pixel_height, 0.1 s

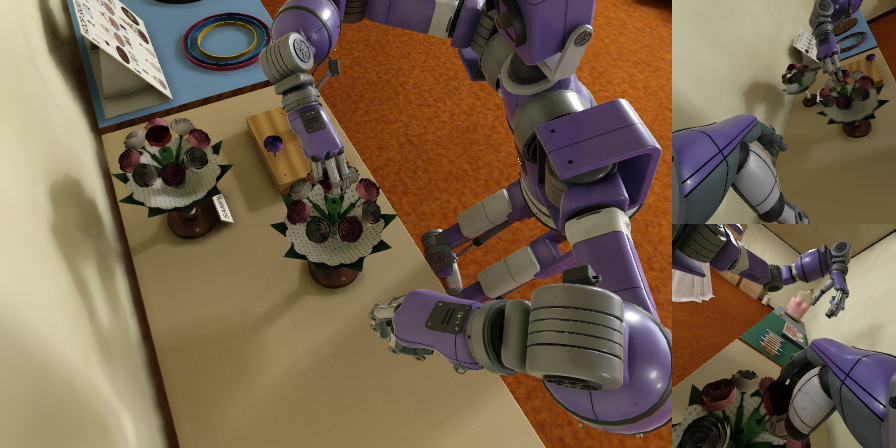R -5 682 554, 12 96 -26, 38 -29 -88, 38, tips 16 19 124, 24 72 125, 6 71 125, -10 43 56. L 105 561 208, 0 100 0, 86 0 -51, 80, tips 15 1 124, 24 -94 125, 6 -94 125, -10 -40 66. Base. Camera 984, 0 83 56, 100 0 0

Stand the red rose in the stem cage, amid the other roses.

R331186286501500500485t502522496i499489498m500489497r500500500 L422343423500500500499t500500500i500501500m500500500r500500500 B500500500
